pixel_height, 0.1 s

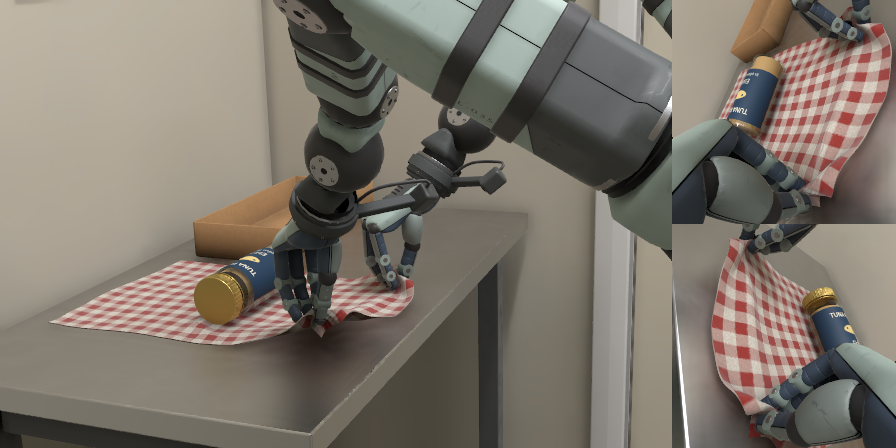R 52 349 1110, -2 100 -2, -97 -2 -24, 0, tips 12 30 106, 18 41 105, 3 40 107, -11 39 102. L -34 329 958, 0 100 1, 47 1 -88, 0, tips 10 -29 105, 15 -39 104, 5 -39 106, -10 -38 102. Base. Camera 372, -1 24 97, 100 4 0

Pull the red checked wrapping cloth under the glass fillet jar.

R390267036500500500500t502516495i499494498m501494497r500500500 L316307043t504481493i501509496m500505497r500500500 B500500500
